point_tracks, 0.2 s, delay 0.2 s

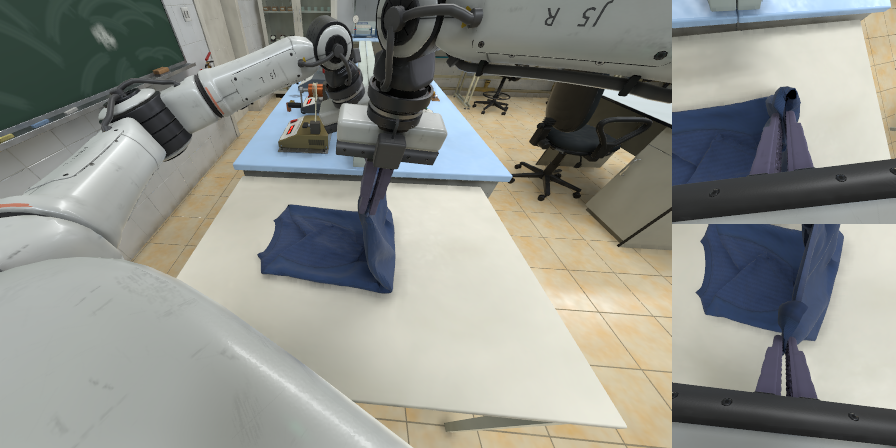R 58 -33 404, -6 58 81, 99 11 0, 6. L 90 -164 559, 39 46 79, 92 -11 -38, 7. Base. Head 32 46. Camera 1334, 0 -70 -72
0: (382.9, 147.8, 0.307)
1: (360.0, 203.8, 0.405)
2: (374.4, 205.4, 0.404)
10: (355.9, 116.9, 0.463)
11: (376.5, 156.1, 0.553)
12: (365.8, 158.6, 0.564)
base: (0.000, 0.000, 0.000)
head: (0.558, 0.801)

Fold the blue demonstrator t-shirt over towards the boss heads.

0: (399.0, 149.2, 0.303)
1: (372.2, 205.3, 0.401)
2: (387.4, 207.5, 0.400)
10: (371.4, 117.6, 0.460)
11: (390.4, 157.7, 0.548)
12: (379.1, 159.9, 0.559)
base: (0.000, 0.000, 0.056)
